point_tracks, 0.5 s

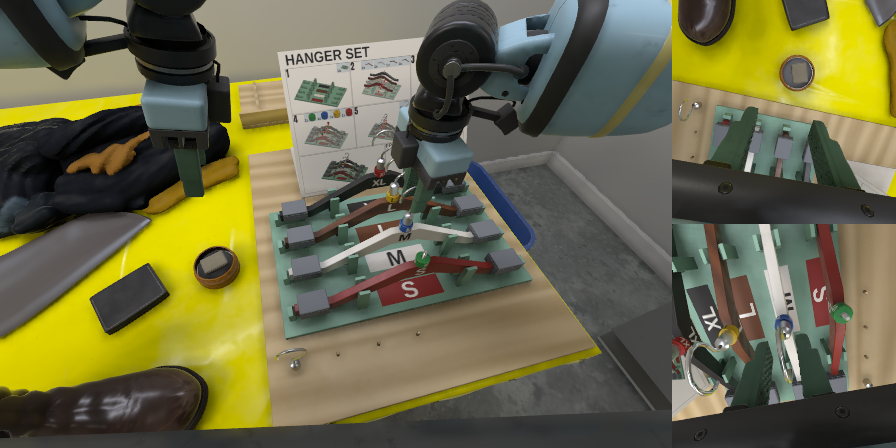R 119 -41 455, 0 62 79, 24 76 -60, 24. L -172 -65 366, -22 64 74, -23 -77 60, 48. Base. Head -2 52. Camera 533, 0 -61 -79
0: (433.3, 127.6, 0.361)
1: (407.7, 186.2, 0.468)
2: (419.2, 206.6, 0.442)
10: (176.9, 69.7, 0.277)
11: (195.4, 151.9, 0.386)
12: (192.5, 189.1, 0.346)
base: (0.000, 0.000, 0.000)
head: (-0.036, 0.909)

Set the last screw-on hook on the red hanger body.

0: (423.4, 106.0, 0.312)
1: (391.1, 179.0, 0.417)
2: (416.4, 198.0, 0.394)
10: (176.3, 69.6, 0.277)
11: (195.0, 151.9, 0.386)
12: (192.1, 189.2, 0.345)
